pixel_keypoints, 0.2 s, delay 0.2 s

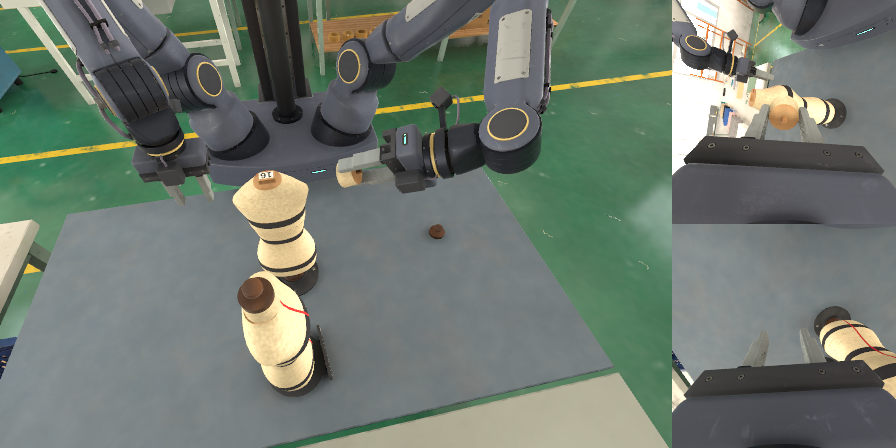R -280 -55 610, 1 59 81, 98 -16 10, 45. L 29 -84 502, -85 10 51, 51 30 81, 41. Base. Camera 691, -2 -58 -81

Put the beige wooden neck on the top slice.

R332387500342461500376454500 L523320312494409388463398432 B500500500
